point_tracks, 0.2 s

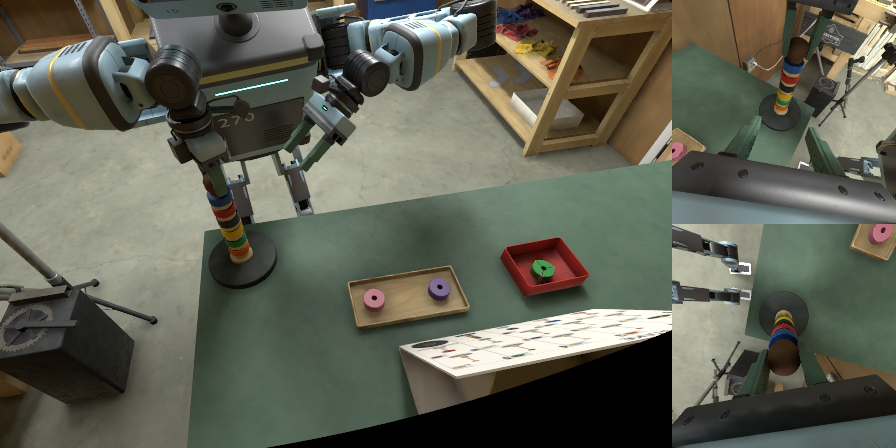R -229 -77 694, 4 66 75, 63 56 -53, 38. L -78 -141 753, -66 73 21, -51 -63 59, 62. Camera 709, -3 -66 -75
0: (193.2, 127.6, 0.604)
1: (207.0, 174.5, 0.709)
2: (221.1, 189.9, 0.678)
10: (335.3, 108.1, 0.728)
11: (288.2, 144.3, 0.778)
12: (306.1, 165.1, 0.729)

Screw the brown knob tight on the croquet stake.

0: (193.0, 128.3, 0.604)
1: (214.3, 174.3, 0.710)
2: (212.8, 191.2, 0.678)
10: (335.2, 108.4, 0.728)
11: (288.2, 144.6, 0.777)
12: (306.2, 165.4, 0.729)
